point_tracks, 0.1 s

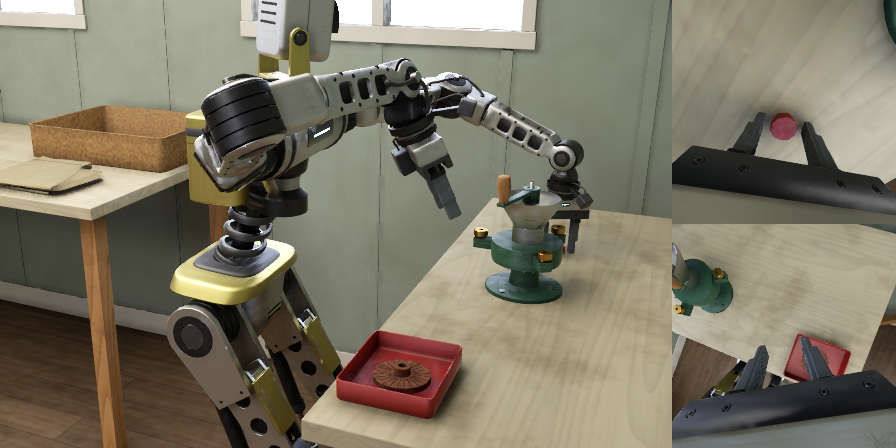R 171 -30 1216, 42 84 36, 16 32 -93, 46. L 490 52 1748, 0 95 32, -100 1 -5, 51. Base. Camera 1425, 0 -95 -32
0: (416.5, 135.4, 1.174)
1: (440.0, 197.5, 1.247)
2: (452.4, 210.1, 1.186)
10: (561.3, 194.5, 1.710)
11: (540.3, 246.7, 1.747)
12: (572.0, 246.3, 1.750)
base: (0.000, 0.000, 0.000)

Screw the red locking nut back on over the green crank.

0: (416.4, 135.6, 1.174)
1: (439.9, 197.7, 1.247)
2: (452.3, 210.3, 1.186)
10: (561.3, 194.6, 1.710)
11: (546.7, 246.6, 1.747)
12: (565.5, 246.4, 1.749)
